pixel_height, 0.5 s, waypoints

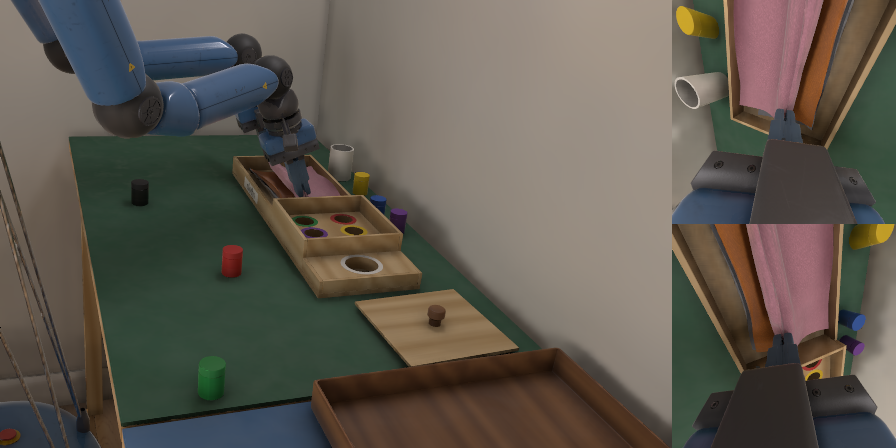R -11 508 1341, 32 94 12, 88 -34 33, 3. L -82 509 1527, 32 94 12, -88 34 -34, 3. Base. Camera 563, 4 39 92, 99 -11 0

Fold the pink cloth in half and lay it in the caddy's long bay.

R289195038500500500502 L261160039500500500502
